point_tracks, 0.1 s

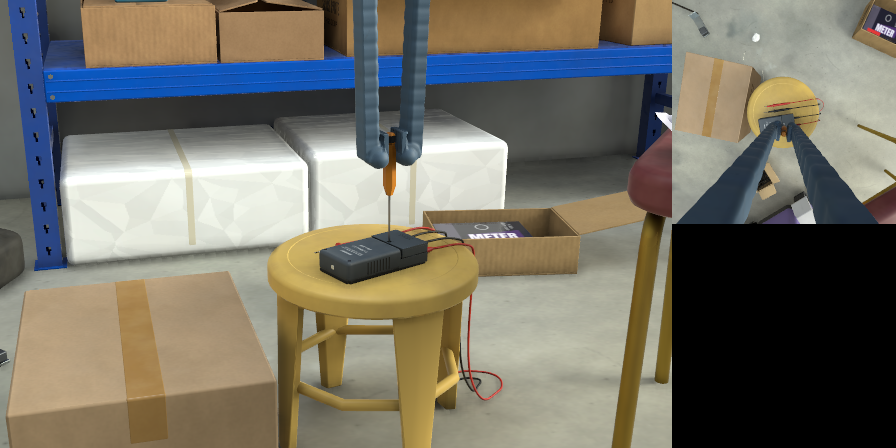R 69 -101 1147, 0 95 31, 93 -12 34, 13. Camera 700, 0 -95 -32
0: (389.7, 52.2, 1.109)
1: (376.7, 146.6, 1.141)
2: (399.8, 144.4, 1.152)

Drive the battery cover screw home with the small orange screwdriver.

0: (390.3, 54.2, 1.110)
1: (379.2, 148.3, 1.143)
2: (398.1, 146.5, 1.152)
